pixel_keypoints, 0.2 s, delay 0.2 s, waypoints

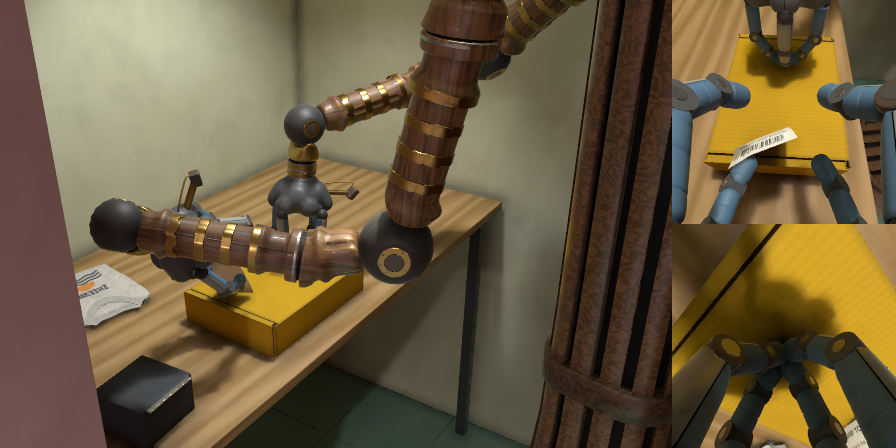R -82 70 1571, -7 94 33, -57 23 -79, 0, tips 0 -8 176, 12 -1 176, 0 5 177, -12 0 175. L -199 53 1362, 45 18 88, 80 -53 -30, 89, tips 0 54 179, 54 0 179, 0 -54 179, -55 0 179. Base. Camera 829, -1 -90 -43

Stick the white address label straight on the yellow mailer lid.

R463469501463547501457551501t500520486i469501478m500468474r528500480 L349526500414518499368565500t500499500i500500500m500499500r500500500 B500500500
